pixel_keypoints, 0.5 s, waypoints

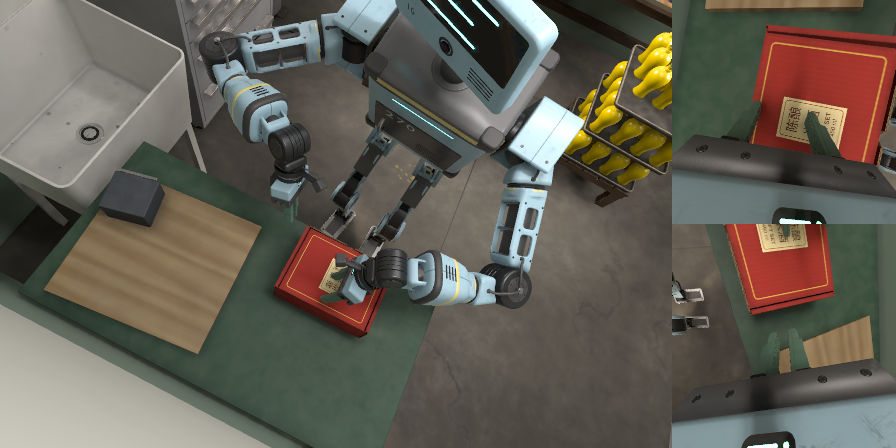R -112 -24 1019, -6 72 69, -34 64 -69, 14. L -12 160 1035, -64 30 71, 36 -69 62, 62. Base. Camera 1137, 17 -36 -92

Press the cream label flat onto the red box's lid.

R444422493450472496443485497 L529573498503568500490609496 B500500500
